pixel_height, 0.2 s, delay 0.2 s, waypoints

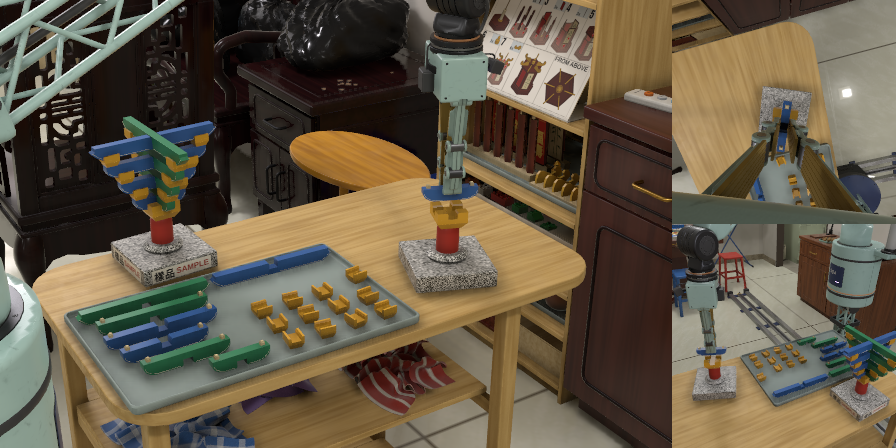R 200 735 1735, 0 100 0, 16 0 -99, 15. Base. Camera 923, 0 43 90, 100 1 0

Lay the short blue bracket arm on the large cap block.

R449182181500499500485 B500500500
